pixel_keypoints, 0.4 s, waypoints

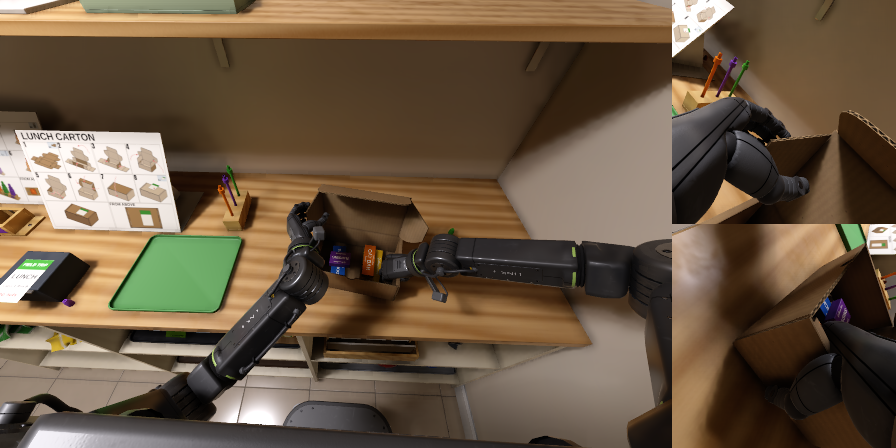R 159 150 678, 18 43 88, -98 -1 21, 6, tips 15 29 103, 17 48 104, 4 48 104, -10 46 101, -23 48 92. L -48 -30 595, 51 -46 72, 85 41 -34, 39, tips 13 -14 105, 18 -67 104, 3 -65 105, -10 -63 102, -23 -67 92. Base. Head 3 50. Camera 632, 0 -64 -77

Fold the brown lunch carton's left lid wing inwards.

R558561498567581494549579501t499486500i501517501m500513501r500515500l500516500 L421520473475497461454473469t500506500i500496501m500495500r500491500l500494500 B500500500 E499500
